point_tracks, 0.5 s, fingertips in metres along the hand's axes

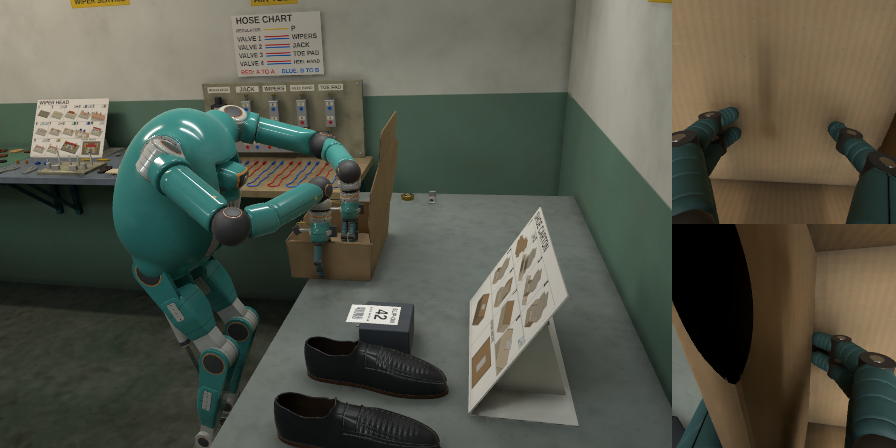R -40 133 1584, 2 97 23, 22 -23 95, 25, tips 0 -6 144, 12 36 146, -12 36 146. L 51 61 1773, 5 93 36, 22 -37 90, 93, tips 0 56 145, 12 -55 146, -12 -54 146. Base. Camera 735, -6 -93 -37
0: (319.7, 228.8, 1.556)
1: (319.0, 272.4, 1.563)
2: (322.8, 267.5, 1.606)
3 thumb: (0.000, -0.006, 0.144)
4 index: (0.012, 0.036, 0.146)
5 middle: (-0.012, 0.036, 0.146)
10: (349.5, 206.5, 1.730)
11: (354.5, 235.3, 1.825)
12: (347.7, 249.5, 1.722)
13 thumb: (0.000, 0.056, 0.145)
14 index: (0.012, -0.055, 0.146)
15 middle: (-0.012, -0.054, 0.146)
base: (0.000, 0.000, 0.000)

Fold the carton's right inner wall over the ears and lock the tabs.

0: (320.0, 228.6, 1.557)
1: (320.3, 270.9, 1.575)
2: (322.1, 268.5, 1.596)
3 thumb: (0.000, 0.017, 0.132)
4 index: (0.012, 0.018, 0.143)
5 middle: (-0.012, 0.018, 0.143)
10: (349.6, 208.8, 1.734)
11: (353.8, 238.5, 1.821)
12: (347.9, 250.7, 1.732)
13 thumb: (0.000, 0.051, 0.146)
14 index: (0.012, -0.054, 0.147)
15 middle: (-0.012, -0.054, 0.147)
